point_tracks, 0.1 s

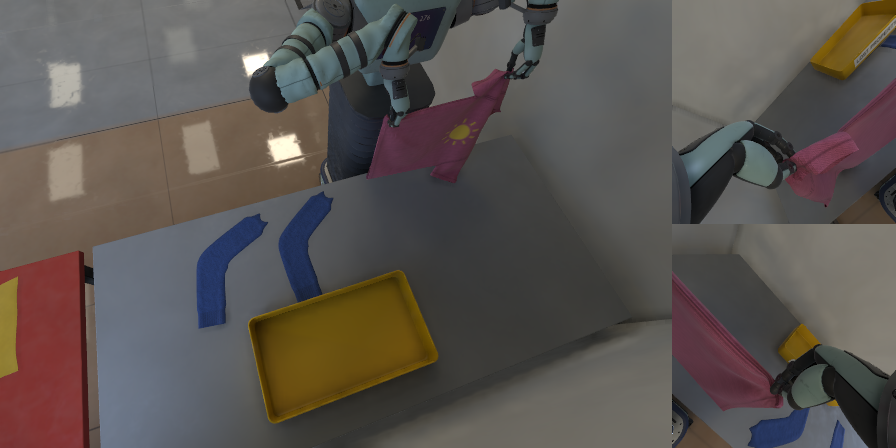R 145 -274 796, -10 20 97, 30 94 -16, 0, tips 11 44 100, 18 37 102, 3 48 105. L 442 -387 789, -11 20 97, -32 -93 16, 0, tips 14 -38 102, 23 -47 104, 4 -46 103. Base. Camera 998, 4 -39 -92
0: (407.1, 86.6, 0.680)
1: (390.3, 112.7, 0.798)
2: (392.9, 119.6, 0.795)
3: (0.011, 0.044, 0.100)
4: (0.018, 0.037, 0.102)
5: (0.003, 0.048, 0.105)
10: (545.1, 33.3, 0.673)
11: (507.3, 67.4, 0.791)
12: (510.5, 74.2, 0.788)
13: (0.014, -0.038, 0.102)
14: (0.023, -0.047, 0.104)
15: (0.004, -0.046, 0.103)
base: (0.000, 0.000, 0.000)

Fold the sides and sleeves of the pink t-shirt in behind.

0: (407.1, 75.8, 0.665)
1: (389.9, 102.9, 0.784)
2: (392.4, 110.0, 0.781)
3: (0.016, 0.061, 0.089)
4: (0.016, 0.027, 0.096)
5: (0.004, 0.037, 0.100)
10: (549.4, 21.1, 0.656)
11: (509.8, 56.9, 0.775)
12: (512.9, 63.9, 0.772)
13: (0.017, -0.061, 0.089)
14: (0.016, -0.031, 0.096)
15: (0.003, -0.040, 0.100)
